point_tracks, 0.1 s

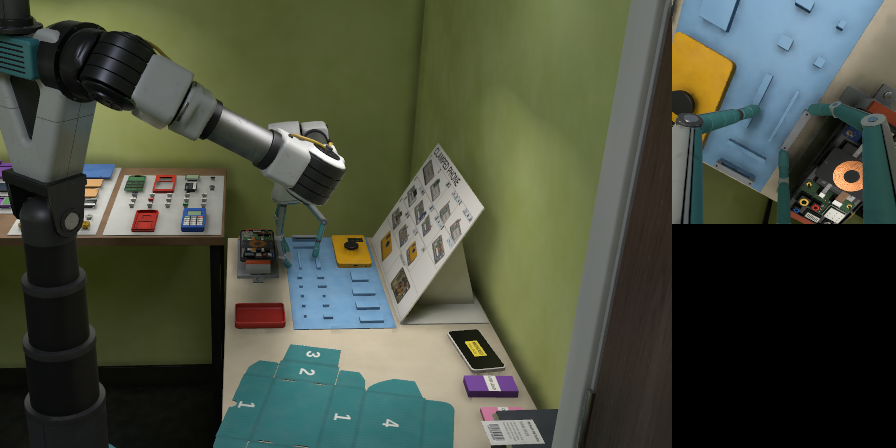R -94 74 1997, 8 91 41, -99 11 -4, 76, tips 0 -43 199, 38 22 199, -40 22 200. Base. Camera 1677, 4 -92 -39
0: (290.3, 208.1, 1.948)
1: (315.4, 252.0, 1.999)
2: (275.6, 256.3, 1.995)
3: (0.000, -0.043, 0.199)
4: (0.038, 0.022, 0.199)
5: (-0.040, 0.022, 0.200)
base: (0.000, 0.000, 0.000)

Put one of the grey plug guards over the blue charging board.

0: (290.4, 207.4, 1.948)
1: (314.9, 251.3, 1.998)
2: (276.5, 255.6, 1.995)
4: (0.037, 0.022, 0.199)
5: (-0.035, 0.021, 0.200)
